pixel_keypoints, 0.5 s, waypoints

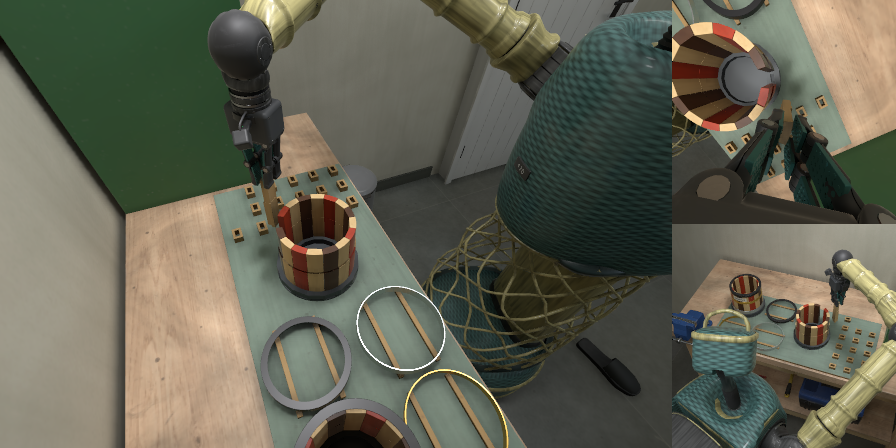R -136 -100 634, -1 65 76, -92 -30 24, 13. Base. Camera 653, 1 -65 -76

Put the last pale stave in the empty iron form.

R414396471432473481418473468 B500500500
